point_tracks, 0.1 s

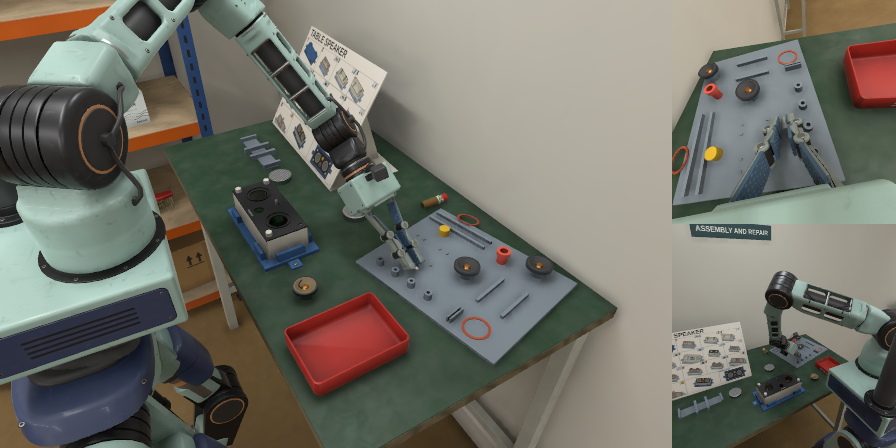R 140 64 890, 51 86 1, -73 44 -52, 11. Base. Camera 635, -3 -79 -62
0: (376.6, 202.2, 0.889)
1: (413.9, 252.5, 0.899)
2: (403.2, 260.3, 0.882)
base: (0.000, 0.000, 0.000)

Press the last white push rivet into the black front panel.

0: (376.6, 202.2, 0.889)
1: (412.0, 253.9, 0.896)
2: (405.2, 258.9, 0.885)
